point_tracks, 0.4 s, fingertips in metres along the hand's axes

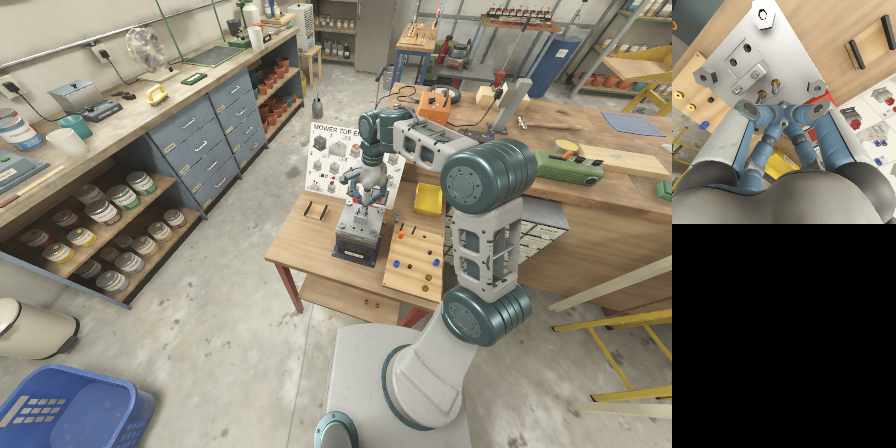R 100 -81 750, 0 61 80, 19 -78 59, 6, tips 0 -12 158, 12 0 157, 0 13 158, -13 0 157. Base. Camera 748, 0 -60 -80
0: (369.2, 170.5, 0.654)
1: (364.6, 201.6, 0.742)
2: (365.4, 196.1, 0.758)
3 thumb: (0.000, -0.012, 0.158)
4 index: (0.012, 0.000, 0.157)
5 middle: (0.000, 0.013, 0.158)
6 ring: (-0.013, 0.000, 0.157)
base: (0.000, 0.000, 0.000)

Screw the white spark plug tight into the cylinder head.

0: (369.4, 170.5, 0.655)
1: (362.4, 199.8, 0.747)
2: (367.6, 197.9, 0.753)
3 thumb: (0.000, -0.003, 0.153)
4 index: (0.001, 0.000, 0.151)
5 middle: (0.000, 0.000, 0.151)
6 ring: (-0.002, 0.000, 0.151)
base: (0.000, 0.000, -0.001)
